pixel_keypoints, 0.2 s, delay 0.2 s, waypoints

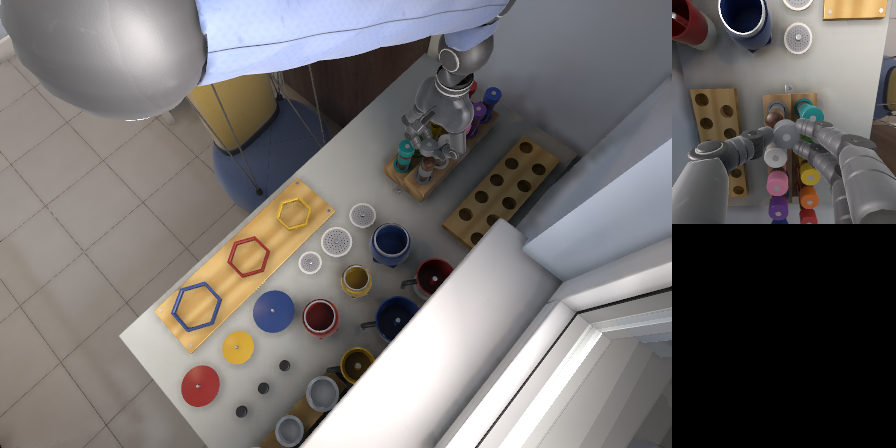R 197 -165 815, 4 35 94, -66 -70 28, 23, tips 0 -23 175, 15 23 178, -15 22 178. Base. Camera 1655, -4 -35 -94

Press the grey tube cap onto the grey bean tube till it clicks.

R609339491602398495591384490t500538479i500468486m500470486 B500500500
